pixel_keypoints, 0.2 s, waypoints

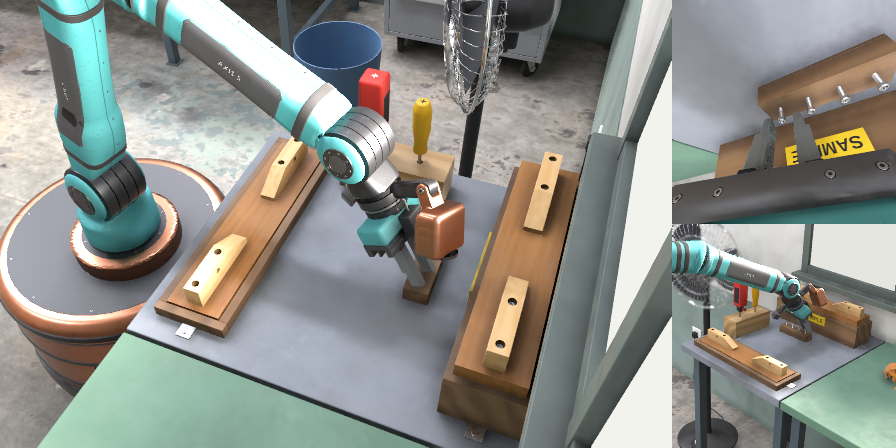R 128 71 947, 45 79 42, 57 -61 55, 22. Camera 800, -3 -68 -73

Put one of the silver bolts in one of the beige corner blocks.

R550472500581575506587561493
